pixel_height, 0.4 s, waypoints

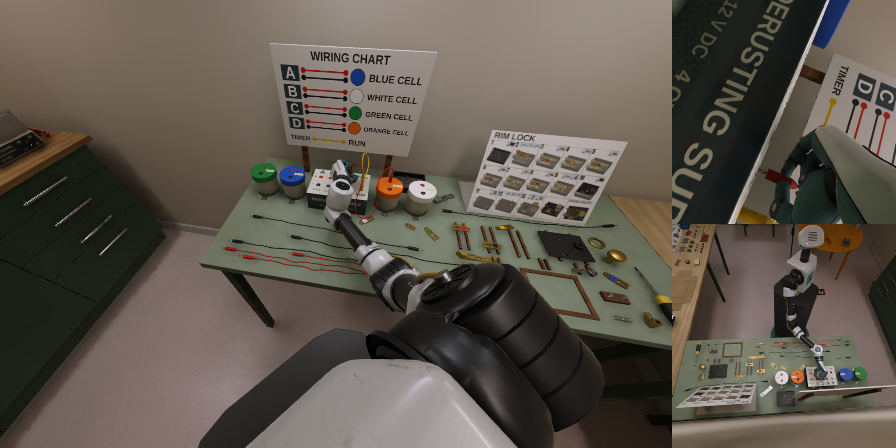R 66 540 705, 67 31 68, -70 -4 71, 0, tips 18 36 106, 19 56 108, 7 45 63, -10 43 56, -22 42 51. Base. Head -38 50. Camera 657, 0 77 64, 100 0 0

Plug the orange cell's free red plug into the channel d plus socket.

R351177092500500500500t502518489i504481487m500500500r500500500l501499501 B500500500
